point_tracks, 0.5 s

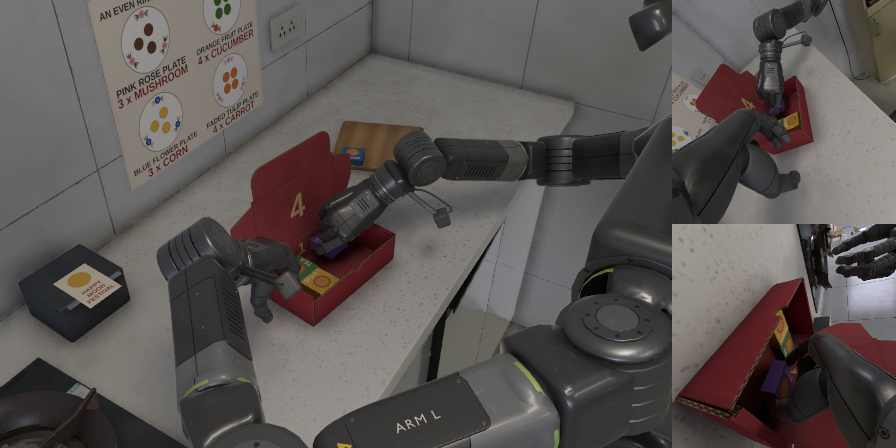R -8 32 1154, -45 40 80, -64 47 -60, 29, tips 15 15 125, 15 74 125, 7 45 63, -10 42 56, -22 41 51. L -85 109 925, 6 70 71, -42 66 -62, 40, tips 15 -19 124, 24 -74 125, 6 -74 125, -10 -40 66, -21 -39 60. Base. Camera 777, 0 -79 -62
0: (363.0, 213.1, 1.059)
1: (339.1, 234.4, 1.169)
2: (321.3, 247.9, 1.140)
3: (0.015, 0.015, 0.125)
4: (0.015, 0.074, 0.125)
5: (0.007, 0.045, 0.063)
6: (-0.010, 0.042, 0.056)
7: (-0.022, 0.041, 0.051)
10: (263.9, 241.7, 0.840)
11: (265.5, 314.6, 0.906)
12: (285.3, 284.0, 0.943)
13: (0.015, -0.019, 0.124)
14: (0.024, -0.074, 0.125)
15: (0.006, -0.074, 0.125)
16: (-0.010, -0.040, 0.066)
17: (-0.021, -0.039, 0.060)
base: (0.000, 0.000, 0.000)

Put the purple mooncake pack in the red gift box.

0: (359.7, 220.9, 1.074)
1: (333.7, 243.2, 1.180)
2: (321.6, 252.5, 1.159)
3: (0.016, 0.027, 0.123)
4: (0.016, 0.062, 0.123)
7: (-0.021, 0.040, 0.052)
10: (263.8, 241.8, 0.840)
11: (265.4, 314.8, 0.906)
12: (285.3, 284.0, 0.943)
14: (0.024, -0.075, 0.125)
15: (0.006, -0.075, 0.125)
